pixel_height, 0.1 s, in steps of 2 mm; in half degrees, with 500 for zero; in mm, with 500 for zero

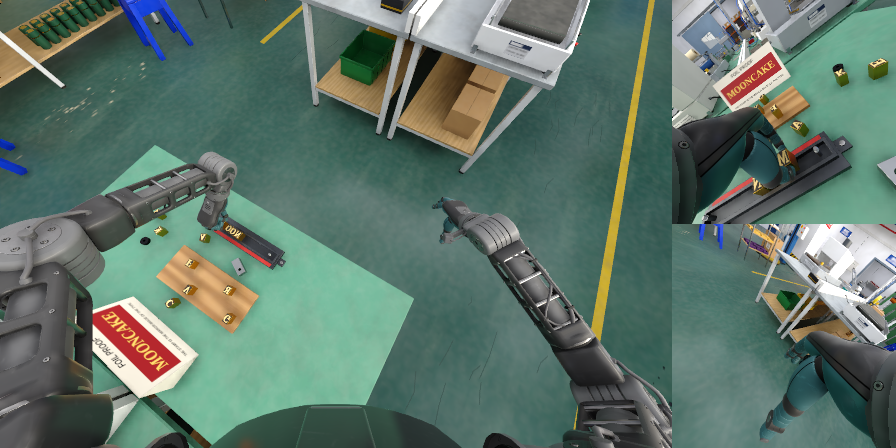R 330 665 263, 0 100 0, 0 0 100, 96, tips 15 -12 123, 21 106 124, 4 106 125, -13 107 122. L -389 707 278, -1 100 0, 52 1 86, 10, tips 15 -29 124, 15 -65 125, 7 -44 63, -10 -42 56. Camera 1565, 0 93 36, 100 0 0

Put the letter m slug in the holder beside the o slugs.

R438222450500500500500 L221223428501500499490t501485495i502515495m500500500r500500501
